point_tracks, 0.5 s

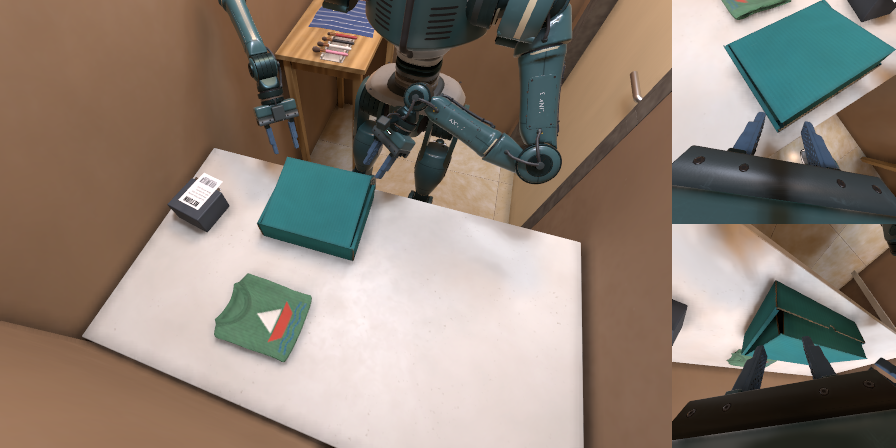R -144 -222 915, 21 88 43, 91 -34 24, 50. L 104 -155 869, -44 70 56, -47 -71 52, 51. Base. Camera 832, -4 -49 -87
0: (272.4, 102.2, 0.863)
1: (273.0, 149.1, 0.907)
2: (296.2, 142.3, 0.924)
10: (397.3, 128.1, 0.802)
11: (366.2, 158.4, 0.888)
12: (380.0, 174.5, 0.851)
base: (0.000, 0.000, 0.000)

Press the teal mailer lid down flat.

0: (264.4, 100.8, 0.883)
1: (266.0, 147.0, 0.918)
2: (288.2, 141.2, 0.919)
10: (394.1, 127.3, 0.789)
11: (365.5, 157.8, 0.879)
12: (375.2, 172.4, 0.846)
base: (0.000, 0.000, 0.001)
